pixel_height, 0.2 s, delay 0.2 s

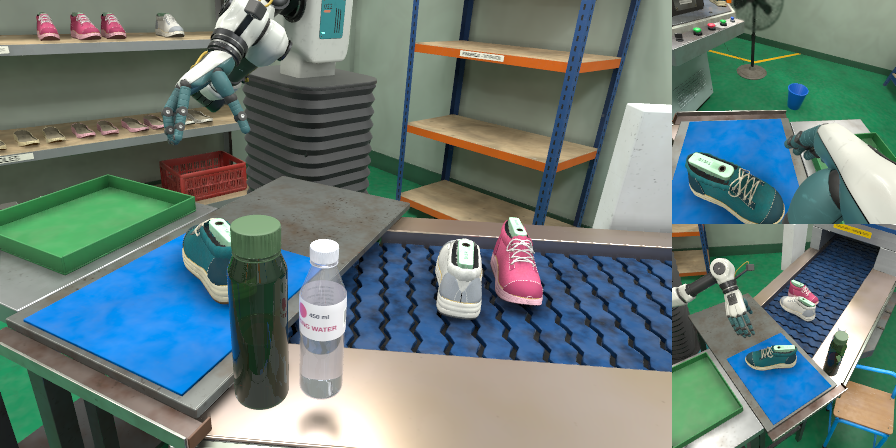R -202 215 819, 23 91 -36, -84 0 -54, 96, tips 16 -13 123, 21 106 124, 4 106 126, -13 107 122, -28 104 102. Camera 442, 1 42 91, 100 -3 0

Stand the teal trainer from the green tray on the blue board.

done
